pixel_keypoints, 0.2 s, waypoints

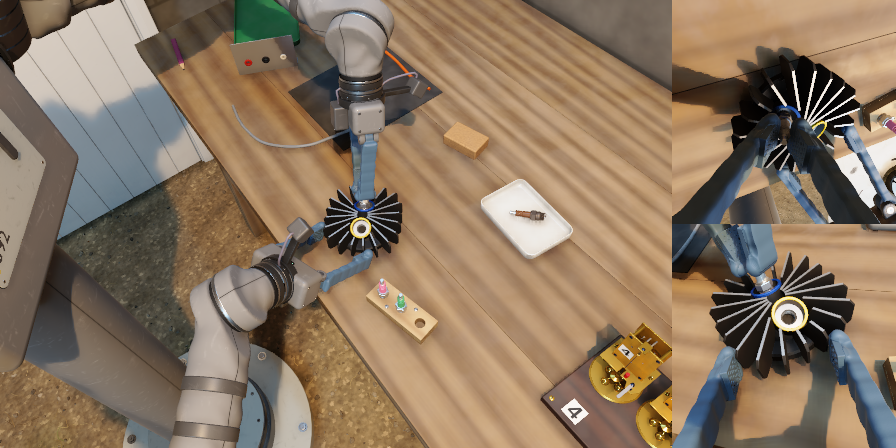R 7 36 868, 56 -26 78, 79 46 -41, 79. L 45 -58 878, 5 82 57, 20 55 -81, 8. Camera 768, -12 -55 -83

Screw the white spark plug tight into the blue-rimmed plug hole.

R457568501482513498526552502 L526345500526456497527439503
